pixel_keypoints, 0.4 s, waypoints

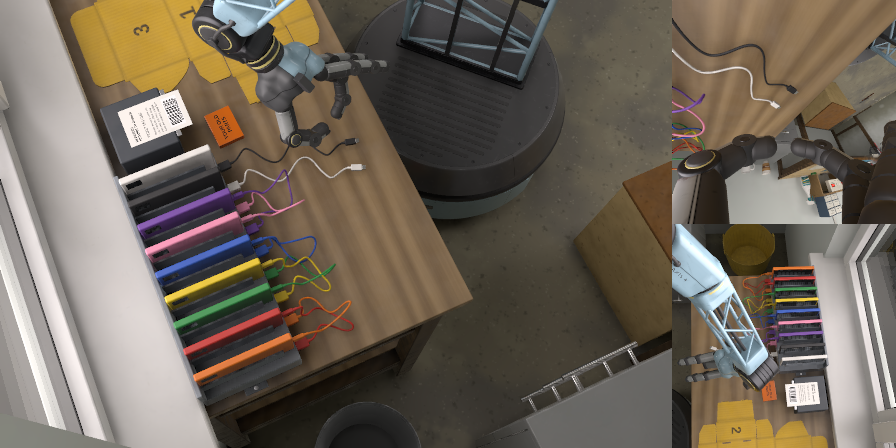R -6 -173 1330, 55 48 68, 60 -79 8, 16, tips 0 -21 157, 30 124 157, 0 18 160, -30 125 157. Camera 2052, 0 -34 -94

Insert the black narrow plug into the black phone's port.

R477309514506364528509339531t500500500i500500500m500500500r500500500
